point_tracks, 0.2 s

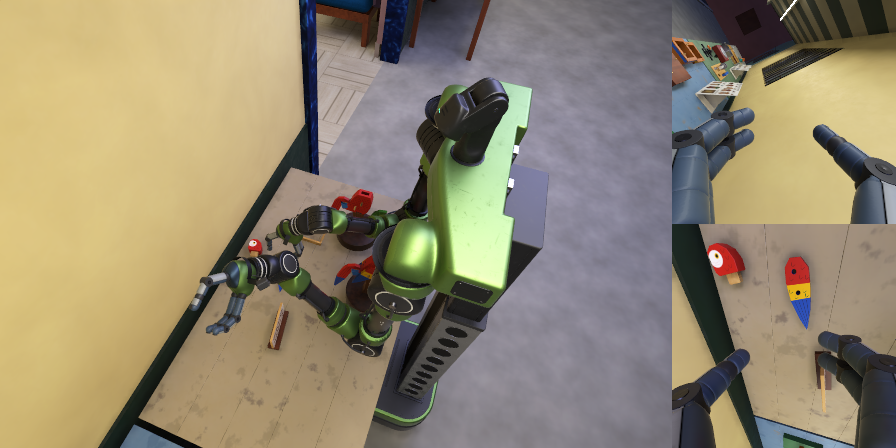R -188 97 1374, -33 61 72, 92 39 9, 66, tips 0 -43 146, 12 41 147, -12 41 147. L -274 195 838, -48 62 -62, -35 -78 -51, 57, tips 0 37 145, 12 -37 146, -12 -37 146. Base. Camera 1366, 2 -58 -82
0: (289.3, 230.2, 1.287)
1: (269.0, 246.2, 1.370)
2: (292.3, 255.8, 1.378)
3: (0.000, -0.043, 0.146)
4: (0.012, 0.041, 0.147)
5: (-0.012, 0.041, 0.147)
10: (240.5, 275.2, 0.912)
11: (195.3, 302.9, 0.818)
12: (214.4, 327.1, 0.858)
13: (0.000, 0.037, 0.145)
14: (0.012, -0.037, 0.146)
15: (-0.012, -0.037, 0.146)
base: (0.000, 0.000, 0.000)

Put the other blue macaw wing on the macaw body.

0: (281.8, 241.2, 1.331)
1: (268.3, 256.3, 1.427)
2: (291.3, 263.7, 1.424)
10: (240.8, 275.2, 0.912)
11: (195.6, 302.9, 0.818)
12: (214.7, 327.2, 0.857)
13: (0.000, 0.038, 0.145)
14: (0.012, -0.036, 0.147)
15: (-0.012, -0.037, 0.147)
